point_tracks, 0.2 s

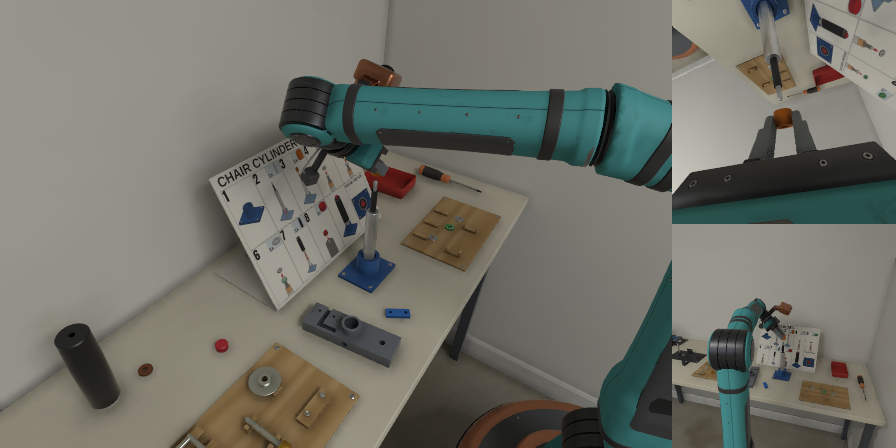R 75 -111 808, 50 24 83, -71 -44 55, 23. Base. Camera 1455, 3 -80 -60
0: (344.1, 139.7, 0.708)
1: (383.0, 169.2, 0.796)
2: (365.8, 161.0, 0.820)
base: (0.000, 0.000, 0.000)

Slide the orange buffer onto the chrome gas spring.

0: (344.2, 150.9, 0.721)
1: (377.7, 176.5, 0.816)
2: (369.8, 172.6, 0.827)
